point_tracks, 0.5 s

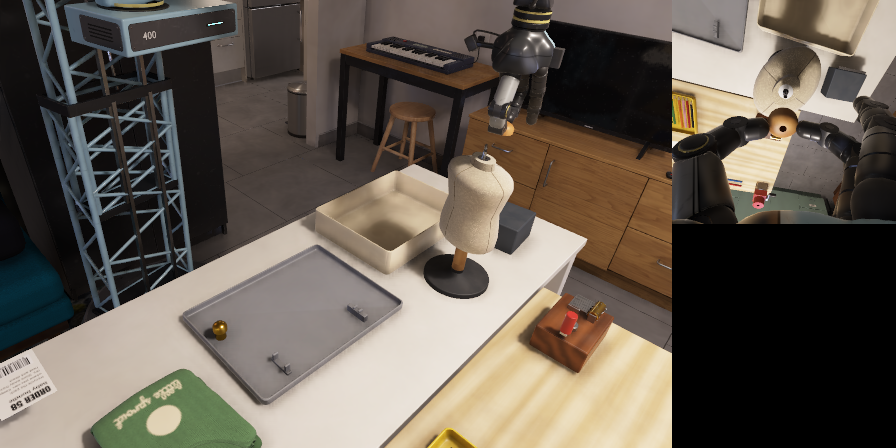R 315 -184 907, -5 83 56, 54 -45 71, 31, tips 0 -30 158, 30 95 176, 0 25 160, -30 95 176. Camera 717, 4 -83 -55
0: (519.4, 60.1, 0.840)
1: (498.7, 129.3, 0.889)
2: (506.7, 121.1, 0.925)
3: (0.000, -0.030, 0.158)
4: (0.030, 0.095, 0.176)
5: (0.000, 0.025, 0.160)
6: (-0.030, 0.095, 0.176)

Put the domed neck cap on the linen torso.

0: (517.9, 68.1, 0.848)
1: (499.5, 135.2, 0.901)
2: (505.0, 129.1, 0.928)
3: (0.000, -0.024, 0.156)
5: (0.000, 0.016, 0.156)
6: (-0.030, 0.094, 0.176)
